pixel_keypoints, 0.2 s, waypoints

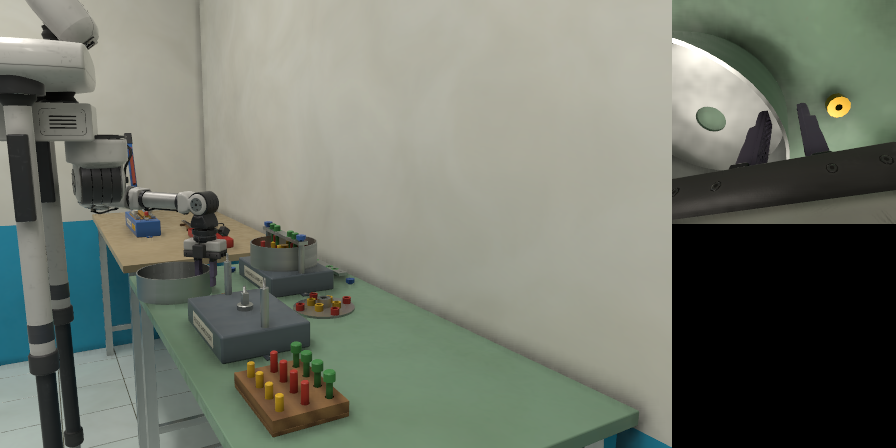R -368 163 1531, -1 99 16, 97 5 -25, 30. Base. Camera 1290, 1 -99 -17

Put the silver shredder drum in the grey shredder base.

R369522500368584498373585502 B500500500
